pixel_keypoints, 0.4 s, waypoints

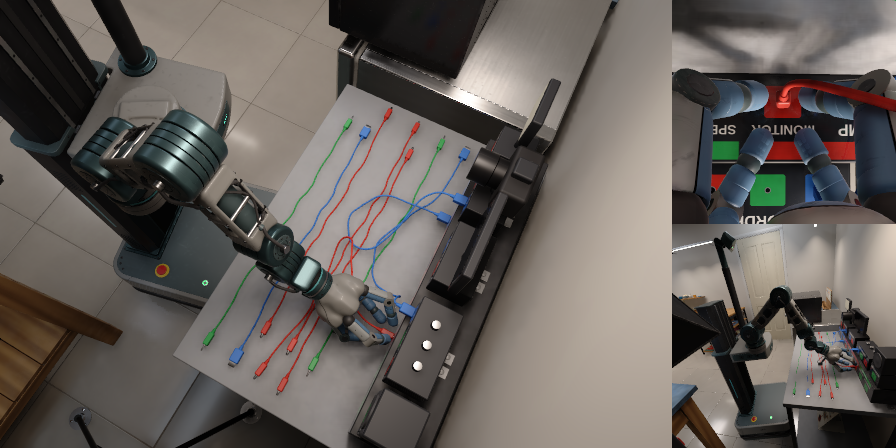R 91 208 982, 73 56 39, 68 -64 -35, 37, tips 0 -30 157, 29 0 157, 0 26 156, -26 0 157. Base. Camera 1035, 2 -38 -93

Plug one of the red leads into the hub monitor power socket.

R478567469512627477535595474t500499500i502500500m500508502r497500501 B500500500
